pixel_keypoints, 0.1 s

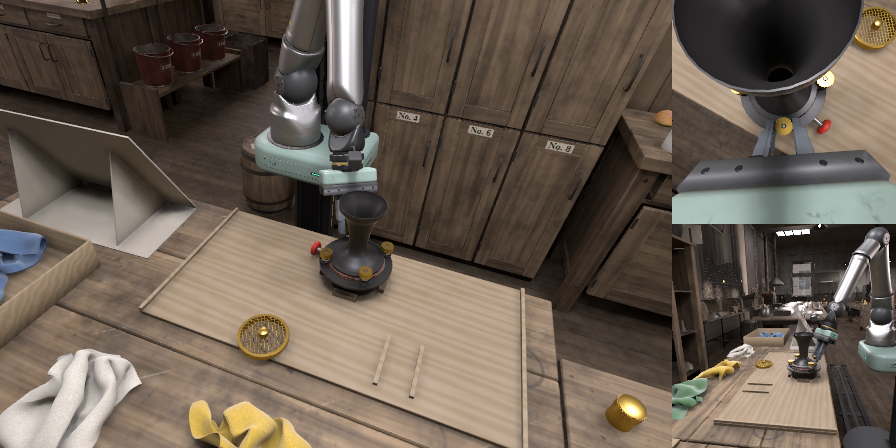R 29 7 830, 5 98 22, -97 9 -21, 23. Camera 610, 6 -78 -62

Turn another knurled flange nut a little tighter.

R510417501526502501499506498
